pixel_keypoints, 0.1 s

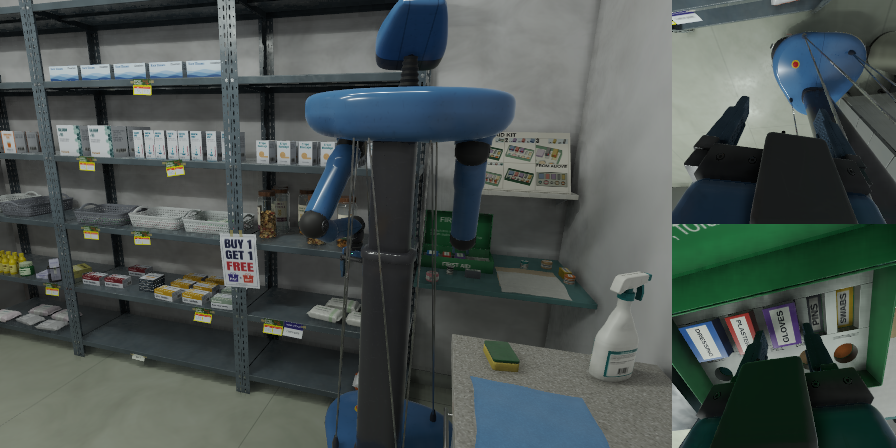R 603 129 1818, 5 92 39, 95 8 -30, 52. L 76 220 1590, -2 97 23, 84 14 -53, 94. Base. Camera 594, 2 -97 -23

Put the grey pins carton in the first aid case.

R626502487618535488630537488 L518535500 B500500500
